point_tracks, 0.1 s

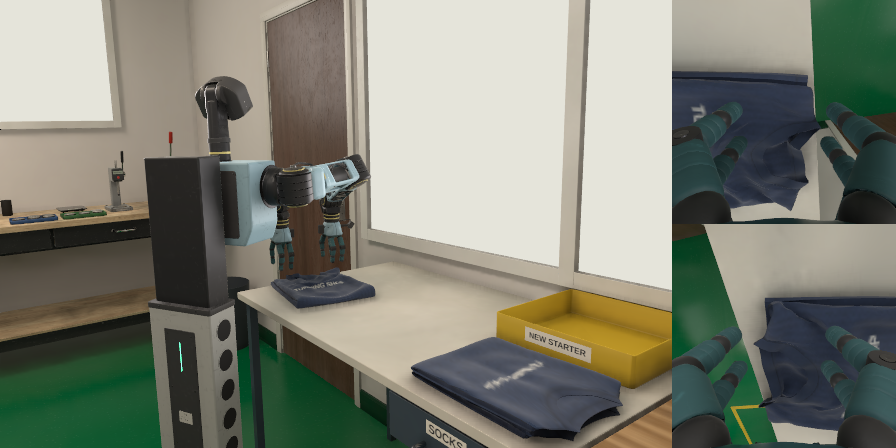R -15 120 1985, 1 98 21, 41 19 -89, 74, tips 19 -45 131, 19 45 131, -19 45 131, -19 -45 131. L -196 142 1902, 1 98 20, -42 -18 89, 75, tips 19 46 131, 19 -45 131, -19 -45 131, -19 45 132. Base. Camera 532, -3 -99 -16
0: (330.7, 223.6, 1.960)
1: (326.1, 251.7, 2.027)
2: (336.3, 257.8, 1.943)
3: (0.019, -0.045, 0.131)
4: (0.019, 0.045, 0.131)
5: (-0.019, 0.045, 0.131)
6: (-0.019, -0.045, 0.131)
10: (279.7, 229.8, 1.878)
11: (276.7, 259.0, 1.944)
12: (285.2, 265.4, 1.860)
13: (0.019, 0.046, 0.131)
14: (0.019, -0.045, 0.131)
15: (-0.019, -0.045, 0.131)
16: (-0.019, 0.045, 0.132)
base: (0.000, 0.000, 0.000)

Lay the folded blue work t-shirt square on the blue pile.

0: (331.9, 226.5, 1.947)
1: (327.8, 255.5, 2.011)
2: (338.2, 260.7, 1.925)
3: (0.019, -0.046, 0.131)
5: (-0.019, 0.046, 0.131)
6: (-0.019, -0.046, 0.131)
10: (280.9, 231.8, 1.866)
11: (278.2, 261.8, 1.930)
12: (286.9, 267.6, 1.845)
13: (0.019, 0.045, 0.132)
16: (-0.019, 0.046, 0.132)
